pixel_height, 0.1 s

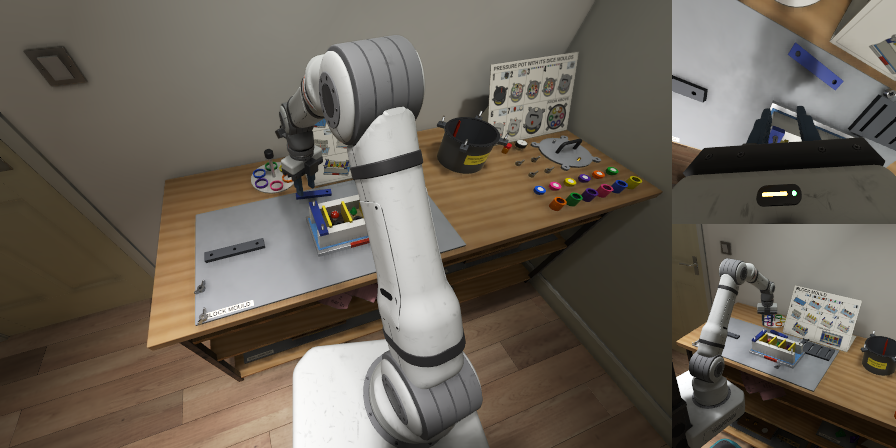R -90 556 594, 0 100 -1, 67 0 74, 36. Base. Camera 678, 0 77 63, 100 0 0

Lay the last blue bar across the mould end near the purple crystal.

R300185096500453500500 B500500500
